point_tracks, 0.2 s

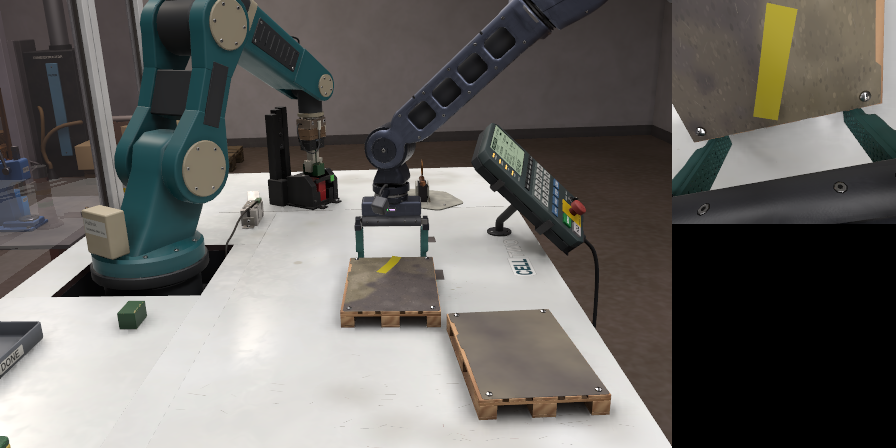R 110 67 1268, 4 95 30, -100 1 10, 110. Camera 482, -5 -95 -31
0: (390.2, 198.3, 1.232)
1: (424.6, 257.1, 1.262)
2: (358.0, 257.6, 1.275)

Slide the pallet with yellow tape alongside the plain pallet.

0: (389.5, 205.9, 1.181)
1: (425.3, 267.1, 1.211)
2: (355.9, 267.4, 1.224)
